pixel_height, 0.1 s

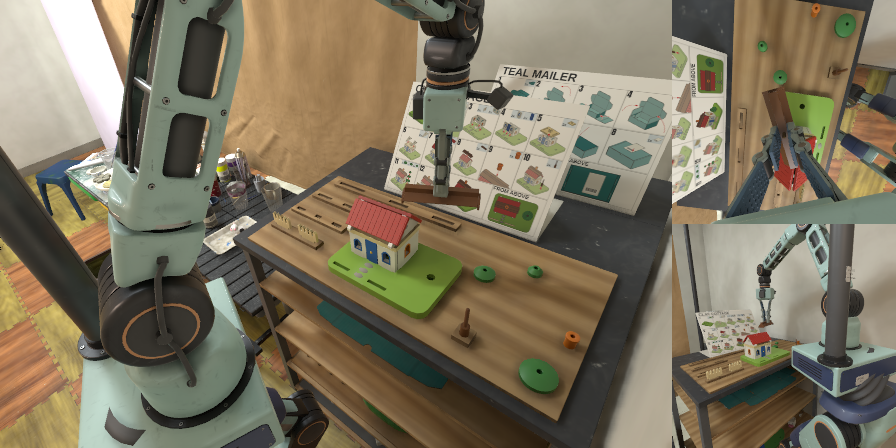R 153 380 591, 1 100 0, -32 1 -95, 13. Base. Camera 598, -7 61 79, 99 11 0

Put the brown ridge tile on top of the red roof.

R414173232500518501487
